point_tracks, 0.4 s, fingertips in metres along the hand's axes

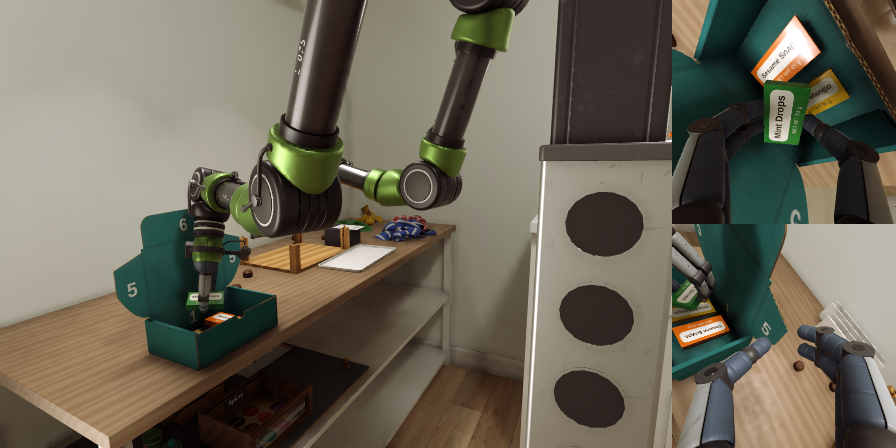R -208 10 1057, -84 55 2, -38 -61 70, 29, tips 0 -24 145, 12 23 146, -12 23 146. L -279 155 888, -19 86 47, 18 50 -85, 39, tips 0 28 145, 12 -28 147, -12 -28 147. Base. Camera 407, -3 -98 -18
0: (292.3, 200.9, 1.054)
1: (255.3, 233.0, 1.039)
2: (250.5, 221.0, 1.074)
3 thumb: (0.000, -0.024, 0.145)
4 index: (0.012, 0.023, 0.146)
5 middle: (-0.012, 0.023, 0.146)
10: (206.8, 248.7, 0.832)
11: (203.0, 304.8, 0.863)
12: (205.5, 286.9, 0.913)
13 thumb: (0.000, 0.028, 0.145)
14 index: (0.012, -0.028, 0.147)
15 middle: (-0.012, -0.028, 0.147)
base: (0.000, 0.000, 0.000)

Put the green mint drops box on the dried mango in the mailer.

0: (292.3, 200.9, 1.054)
1: (255.2, 233.0, 1.039)
2: (250.4, 221.0, 1.074)
3 thumb: (0.000, -0.024, 0.146)
4 index: (0.012, 0.022, 0.147)
10: (198.7, 241.9, 0.834)
11: (193.6, 300.2, 0.851)
12: (207.1, 291.2, 0.891)
13 thumb: (0.000, 0.020, 0.143)
14 index: (0.012, -0.019, 0.145)
15 middle: (-0.012, -0.022, 0.145)
